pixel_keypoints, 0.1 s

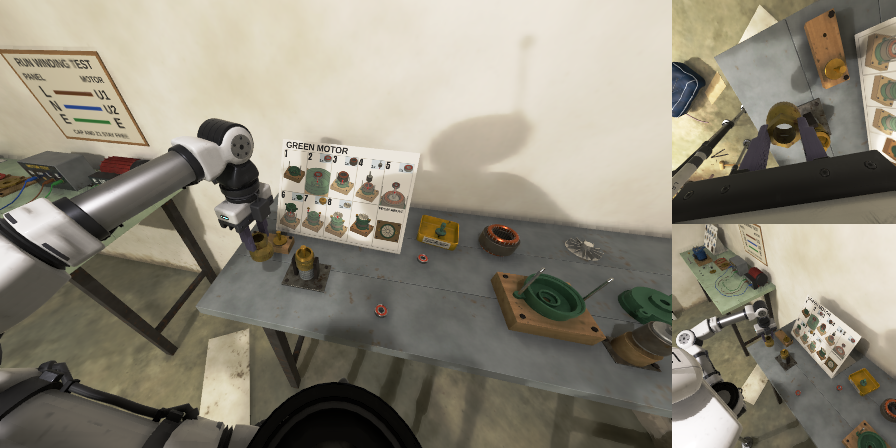R -181 34 515, -1 75 66, 39 -61 70, 38. Base. Camera 530, 0 -75 -66

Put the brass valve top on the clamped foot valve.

R429438482438510510442502461 B500500500
